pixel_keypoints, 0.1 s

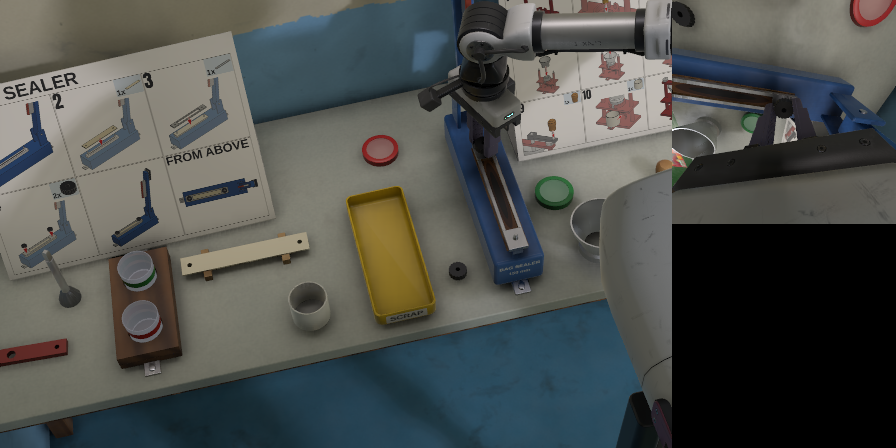R 221 -123 1674, 10 59 80, -55 -64 54, 25. Camera 1384, -10 -59 -80

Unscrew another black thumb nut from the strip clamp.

R646294500652379505639373495
